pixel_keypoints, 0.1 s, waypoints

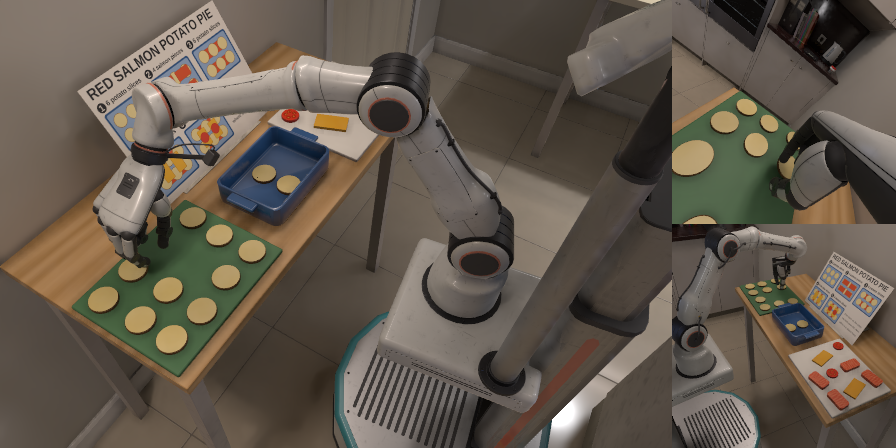R -362 52 1037, -3 62 78, -50 67 -55, 16, tips 21 40 176, 22 92 177, 9 62 106, -14 57 94, -31 55 85. Base. Camera 909, 3 -63 -77

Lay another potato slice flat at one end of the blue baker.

R283502490306551488294567491t500500500i500500500m500500500r500500500l500500500 B500500500
